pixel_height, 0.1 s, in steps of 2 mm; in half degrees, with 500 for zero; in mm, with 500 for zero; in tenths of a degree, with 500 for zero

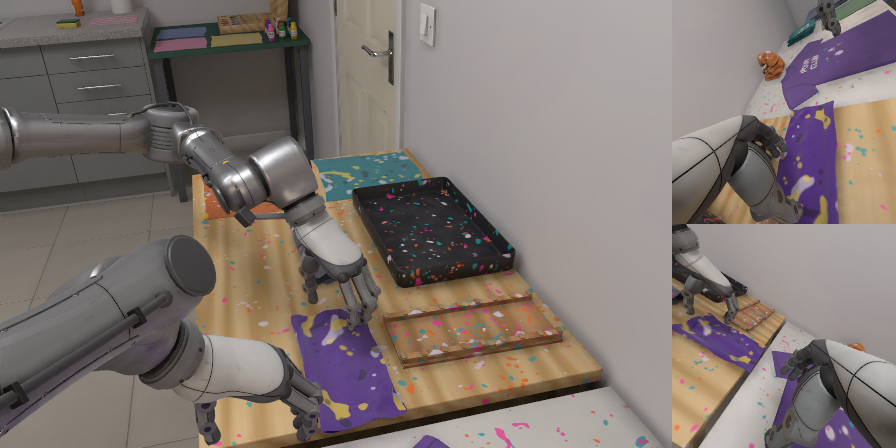R -107 494 447, -3 99 13, 97 0 22, 77, tips 11 4 134, 25 98 136, 6 98 135, -11 98 132. L -28 562 724, -4 100 4, -77 -6 63, 71, tips 11 -7 134, 25 -94 135, 7 -95 135, -11 -96 132. Base. Camera 1427, -2 49 87, 100 4 0

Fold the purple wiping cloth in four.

R255419467500500500501t500500500i500499500m500500500r500500500 L333312433497517500501t500500500i500500500m500500500r500500500
